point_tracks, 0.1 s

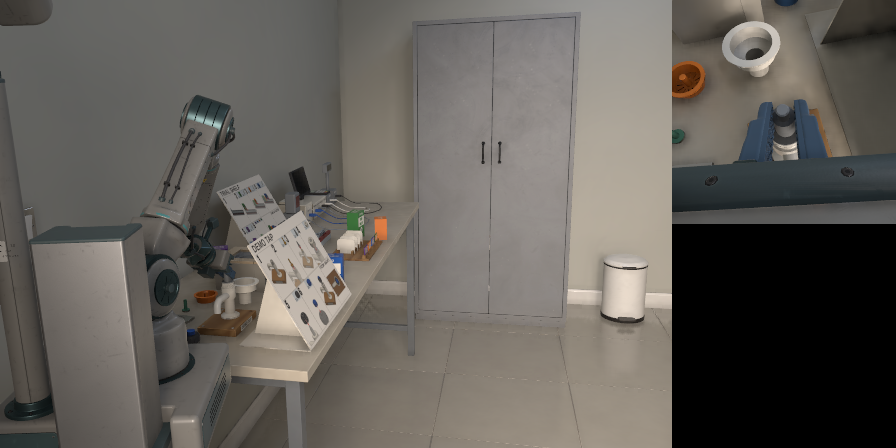R -297 135 1754, 33 43 84, 92 5 -39, 17. Base. Camera 654, -4 -97 -22
0: (204.4, 255.4, 1.653)
1: (220.6, 272.0, 1.761)
2: (232.1, 273.0, 1.747)
base: (0.000, 0.000, 0.000)

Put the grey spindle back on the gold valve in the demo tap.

0: (204.4, 255.4, 1.654)
1: (217.4, 271.7, 1.765)
2: (235.4, 273.4, 1.743)
